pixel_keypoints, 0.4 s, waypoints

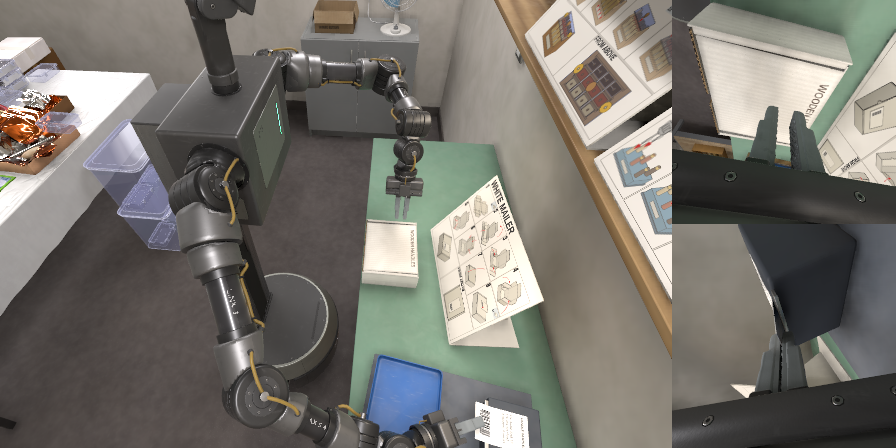R 309 436 774, 94 -9 34, -22 59 78, 0. L 209 -30 1138, -3 91 41, 99 8 -11, 14. Base. Camera 978, -2 -66 -75

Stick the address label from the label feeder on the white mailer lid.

R591818500638794504635795497 L567431500
